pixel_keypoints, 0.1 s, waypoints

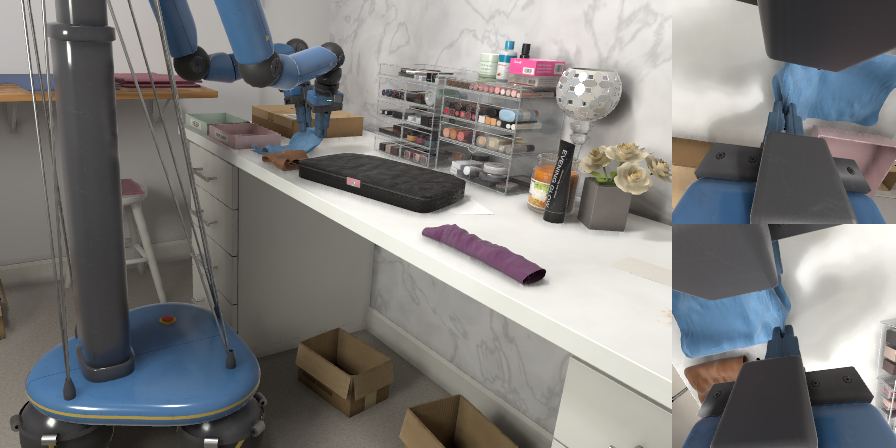R -45 -266 1737, -13 84 53, 85 -18 49, 4. L -92 -289 1800, 11 98 14, -85 17 -49, 7. Base. Camera 1126, 6 -94 -32

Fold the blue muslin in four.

R484297493474358492484356495 L458290492462351495466350492 B500501500
